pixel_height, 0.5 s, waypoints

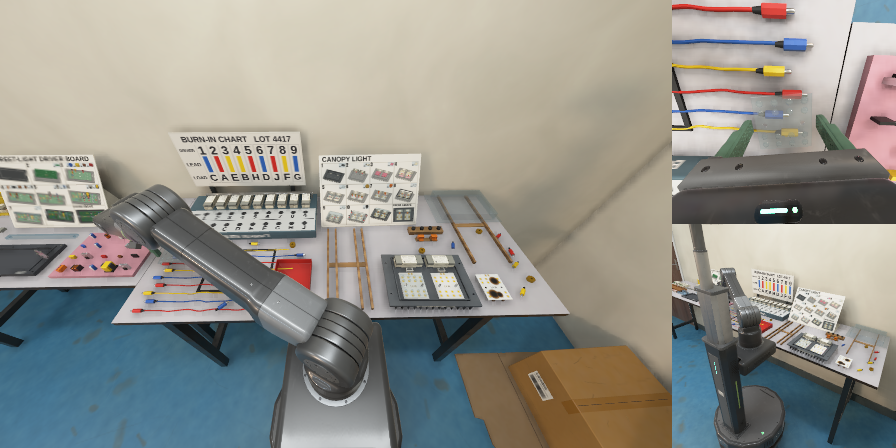R -627 684 532, 0 100 0, -99 0 -14, 91. Base. Head 0 45. Camera 709, 0 71 71, 100 0 0

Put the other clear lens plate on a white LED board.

R171251023500501500484 B500500500
